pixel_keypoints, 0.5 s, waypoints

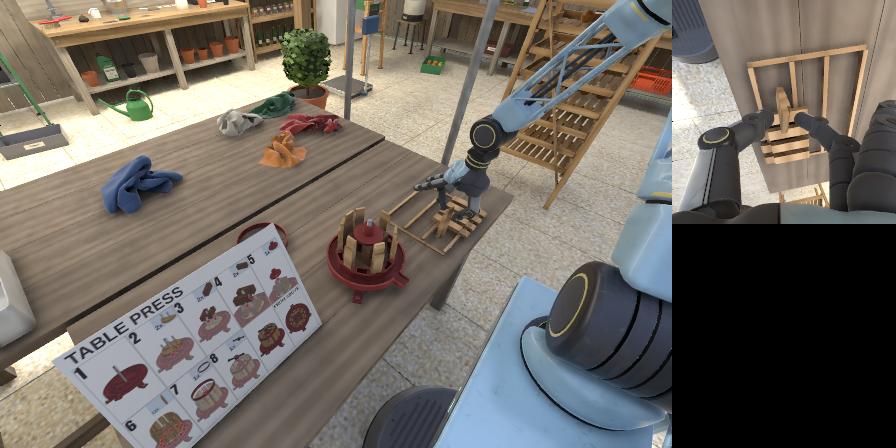R 353 -44 950, -9 64 76, -58 -65 48, 27, tips 0 -26 176, 30 121 160, 0 24 178, -30 125 157. Camera 744, 2 -72 -70

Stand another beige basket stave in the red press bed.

R629434500617482505609473495t500511500i500505495m500491500r500500500
